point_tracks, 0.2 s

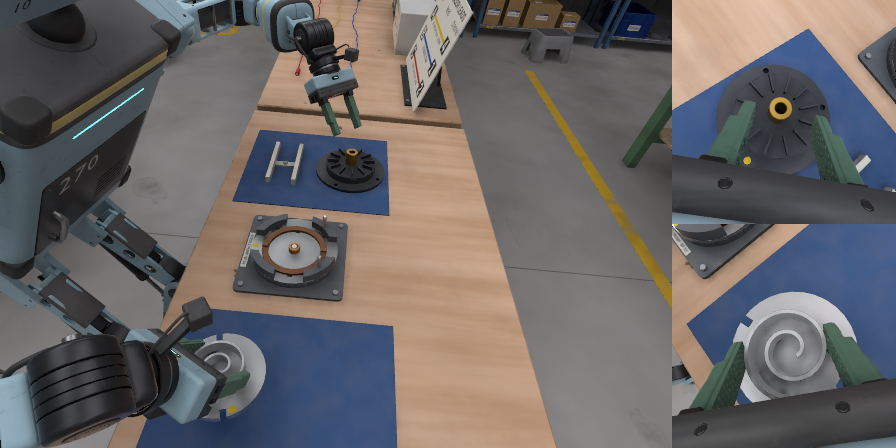R -158 185 541, 27 22 94, 85 41 -34, 71. L 24 -226 945, 35 92 17, -79 39 -48, 52. Camera 606, 6 -72 -70
0: (153.5, 374.0, 0.429)
1: (191.3, 345.1, 0.557)
2: (242.3, 380.9, 0.525)
10: (326.8, 74.5, 0.925)
11: (333.0, 129.8, 0.928)
12: (357.1, 121.2, 0.962)

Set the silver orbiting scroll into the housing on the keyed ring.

0: (156.7, 342.4, 0.438)
1: (204.5, 324.2, 0.564)
2: (243.1, 361.2, 0.529)
10: (326.8, 74.5, 0.925)
11: (332.9, 129.7, 0.928)
12: (357.1, 121.2, 0.962)
